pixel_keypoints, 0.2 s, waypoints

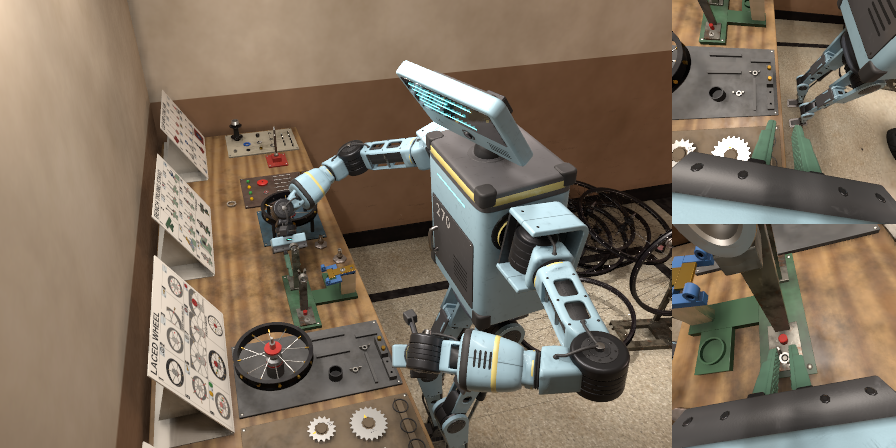R -135 158 1750, 21 97 -10, -96 18 -23, 15. L 180 317 1261, 1 29 96, 100 1 -2, 23. Base. Camera 1166, -1 -82 -58

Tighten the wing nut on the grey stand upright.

R453517501461570499455571501 L582695500 B500500500
